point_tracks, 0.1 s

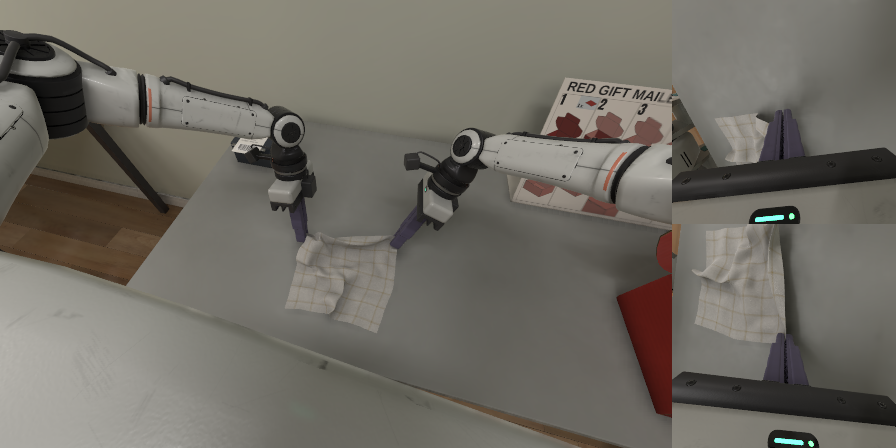R 143 40 632, -36 65 67, 24 -63 74, 2. L -80 27 642, 5 77 64, 25 -63 74, 2. Base. Head 18 55. Camera 575, 0 -57 -82
0: (426.4, 204.6, 0.551)
1: (395.7, 243.3, 0.624)
2: (396.4, 237.0, 0.640)
10: (293.8, 192.0, 0.565)
11: (302.8, 231.3, 0.650)
12: (299.6, 237.5, 0.634)
base: (0.000, 0.000, 0.000)
head: (0.314, 0.961)

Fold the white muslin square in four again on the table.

0: (427.5, 204.4, 0.551)
1: (396.9, 242.8, 0.624)
2: (397.6, 236.9, 0.639)
10: (293.2, 192.2, 0.566)
11: (302.0, 231.7, 0.650)
12: (299.1, 237.3, 0.635)
